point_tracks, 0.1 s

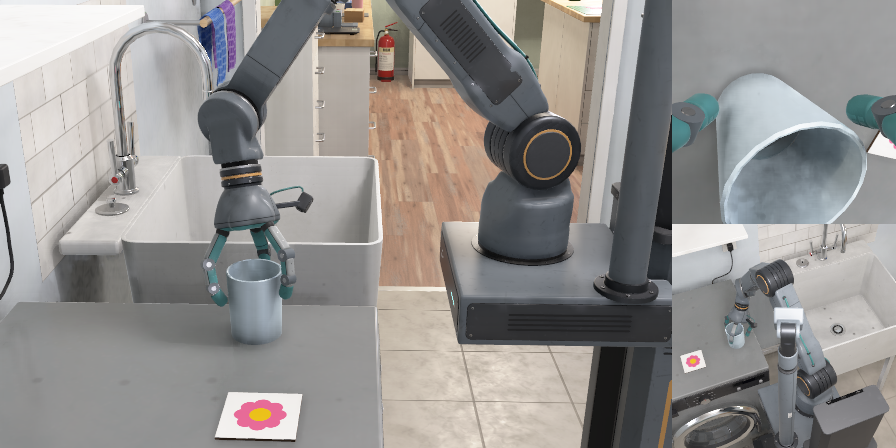R -113 94 1155, 13 99 5, -16 7 -99, 90, tips 0 -54 147, 45 26 147, -46 27 147. Camera 577, 0 -93 -36
0: (244.7, 205.8, 1.149)
1: (265.6, 283.2, 1.209)
2: (246.2, 294.7, 1.100)
3: (0.000, -0.054, 0.147)
4: (0.045, 0.026, 0.147)
5: (-0.046, 0.027, 0.147)

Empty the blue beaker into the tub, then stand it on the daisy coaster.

0: (244.4, 207.2, 1.150)
1: (264.3, 285.1, 1.204)
2: (246.8, 295.5, 1.107)
3: (0.000, -0.049, 0.146)
4: (0.036, 0.021, 0.146)
5: (-0.037, 0.022, 0.146)
